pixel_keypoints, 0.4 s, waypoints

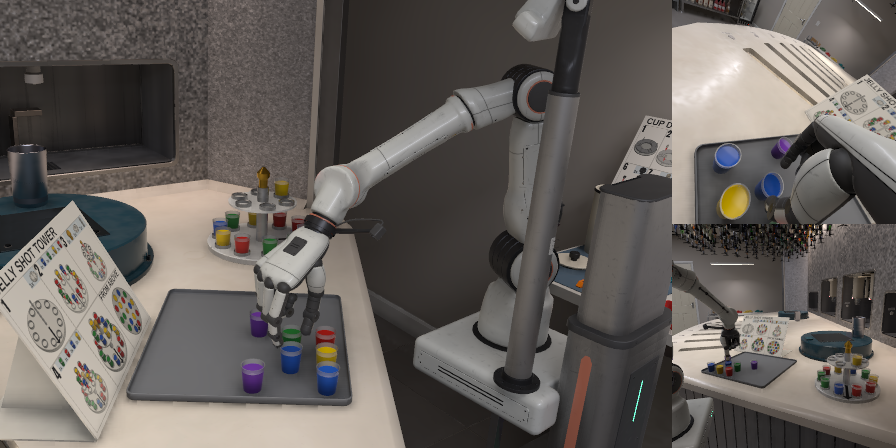R -82 204 1330, -6 94 33, -69 20 -70, 30, tips 21 31 177, 21 102 178, 9 62 105, -14 57 94, -30 56 84. Camera 719, 6 -94 -33

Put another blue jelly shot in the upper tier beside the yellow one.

R457590506463670504447681507t500501500i500498500m500500500r500500500l500500500
